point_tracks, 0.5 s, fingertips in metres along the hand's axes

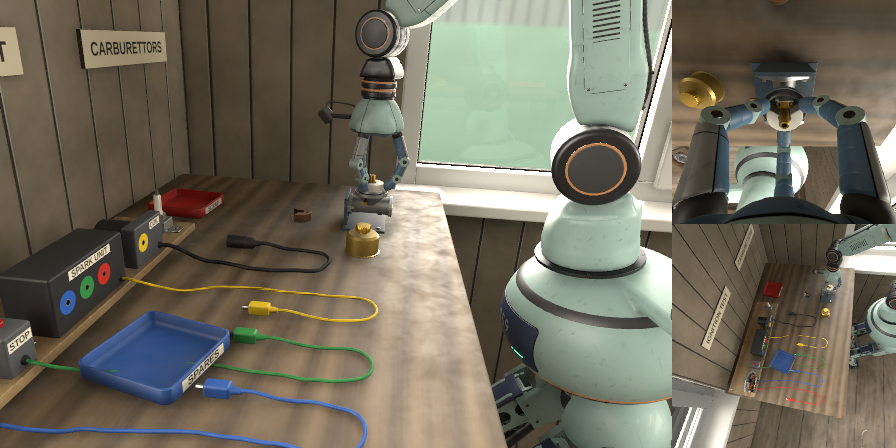R 66 -78 893, -4 93 35, 60 -26 76, 39, tips 0 -27 146, 24 14 146, -24 14 146. Base. Camera 325, 4 -93 -36
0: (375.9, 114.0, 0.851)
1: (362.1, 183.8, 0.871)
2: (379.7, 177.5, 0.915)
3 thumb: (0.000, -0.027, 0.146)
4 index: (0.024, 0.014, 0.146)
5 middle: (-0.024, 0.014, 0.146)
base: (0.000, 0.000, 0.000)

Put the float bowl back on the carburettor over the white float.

0: (375.8, 114.9, 0.851)
1: (360.4, 185.2, 0.867)
2: (381.3, 177.7, 0.920)
3 thumb: (0.000, -0.033, 0.146)
4 index: (0.029, 0.017, 0.146)
5 middle: (-0.028, 0.016, 0.146)
